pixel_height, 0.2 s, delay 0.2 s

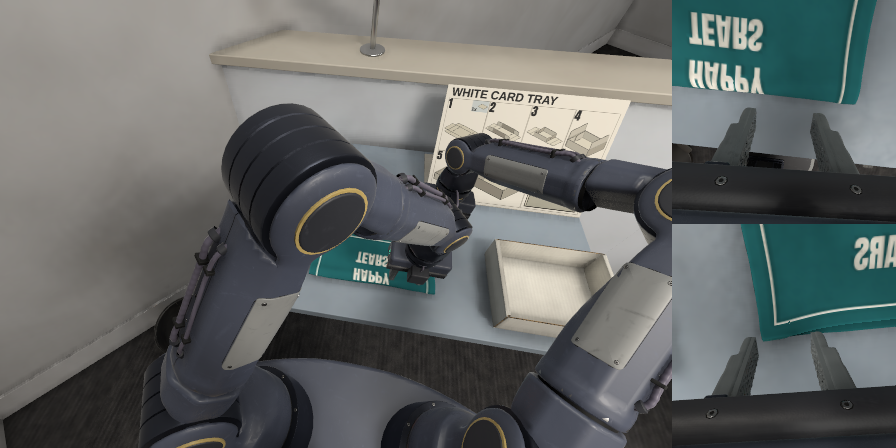R 226 619 432, -10 99 -7, -98 -9 18, 46. L 150 614 304, -5 99 10, 98 7 -17, 48. Base. Camera 694, 0 81 59, 100 0 0

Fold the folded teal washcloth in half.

R419227076500500500500 L405276080 B502477500
